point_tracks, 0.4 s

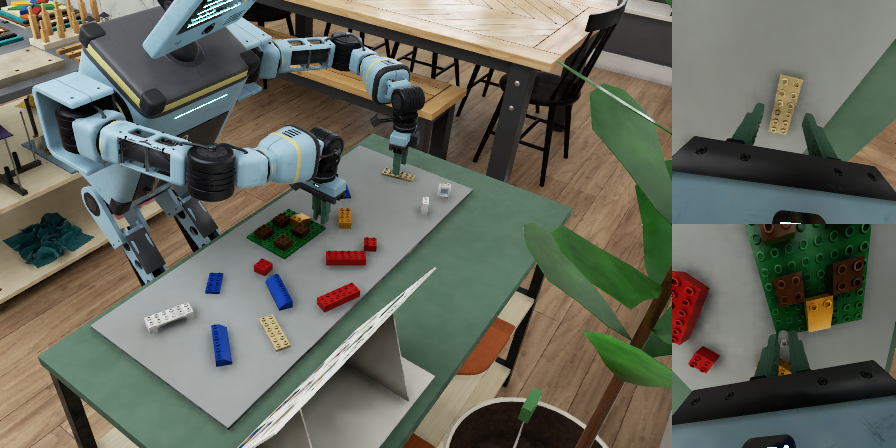R -38 -20 1508, -5 80 60, -79 -40 46, 14. L 187 -172 1731, -4 80 60, 38 -54 75, 54. Base. Camera 938, 4 -80 -60
0: (321.7, 175.5, 1.436)
1: (325.3, 217.8, 1.501)
2: (314.8, 212.6, 1.516)
10: (403.3, 127.6, 1.658)
11: (402.5, 158.3, 1.758)
12: (394.7, 170.3, 1.703)
base: (0.000, 0.000, 0.000)

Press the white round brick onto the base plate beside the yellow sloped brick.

0: (322.3, 179.6, 1.440)
1: (323.9, 220.6, 1.507)
2: (317.8, 217.6, 1.517)
10: (403.2, 127.5, 1.658)
11: (402.5, 158.3, 1.758)
12: (394.8, 170.2, 1.703)
